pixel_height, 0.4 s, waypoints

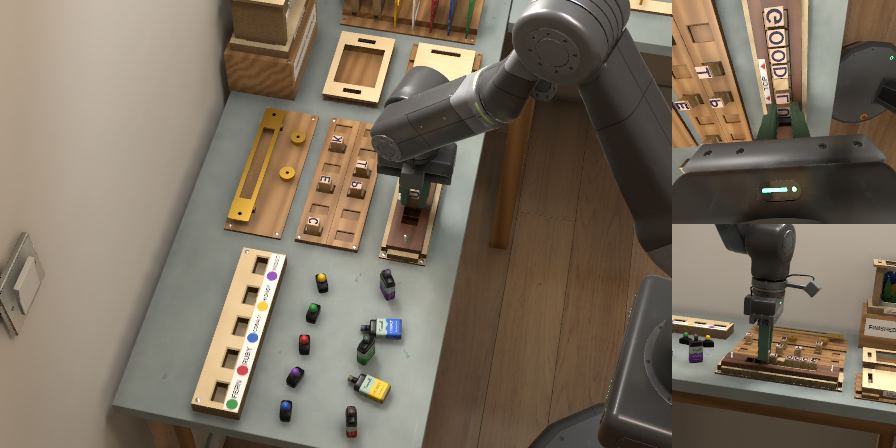R 96 1389 1029, 0 100 0, 98 0 -22, 17. Camera 1432, -1 82 58, 100 2 0

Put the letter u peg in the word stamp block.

R413199036500500500483
